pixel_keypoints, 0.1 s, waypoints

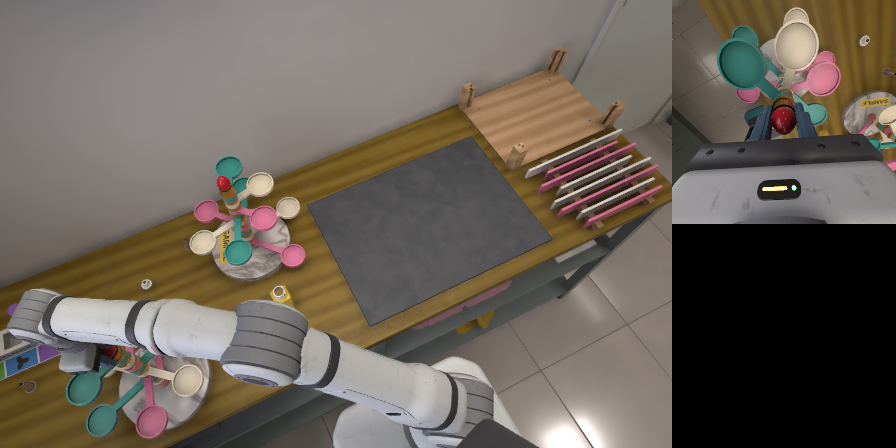R -437 248 905, 5 48 87, -8 -87 49, 30. Base. Camera 1193, -5 -48 -87

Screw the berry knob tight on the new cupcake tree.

R243664500273712498277667503 B500500500
